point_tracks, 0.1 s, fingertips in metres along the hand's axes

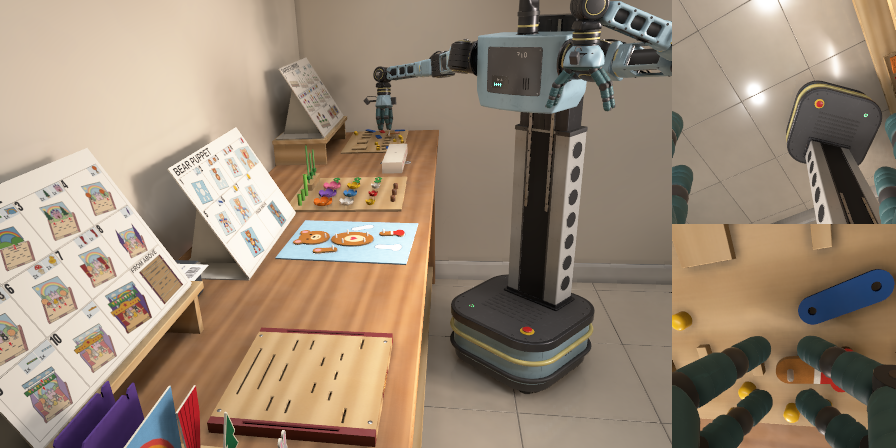R 213 -426 2414, 4 99 13, 33 -13 93, 14, tips 19 -15 131, 19 15 131, -19 15 131, -19 -15 131. L 588 -292 1331, 7 93 36, -78 -18 60, 112, tips 19 66 131, 19 -66 131, -19 -66 131, -19 66 131. Base. Camera 1343, -7 -93 -37
0: (383.0, 97.5, 2.399)
1: (382.7, 125.4, 2.398)
2: (384.7, 125.7, 2.430)
3 thumb: (0.019, -0.015, 0.131)
4 index: (0.019, 0.015, 0.131)
5 middle: (-0.019, 0.015, 0.131)
6 ring: (-0.019, -0.015, 0.131)
10: (583.9, 49.9, 1.287)
11: (551.3, 100.6, 1.370)
12: (608.6, 103.2, 1.291)
13 thumb: (0.019, 0.066, 0.131)
14 index: (0.019, -0.066, 0.131)
15 middle: (-0.019, -0.066, 0.131)
16 ring: (-0.019, 0.066, 0.131)
base: (0.000, 0.000, 0.000)

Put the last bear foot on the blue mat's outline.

0: (383.3, 98.0, 2.401)
1: (382.6, 126.0, 2.401)
2: (384.6, 126.2, 2.433)
10: (584.1, 49.8, 1.287)
11: (551.4, 100.6, 1.370)
12: (608.7, 103.2, 1.291)
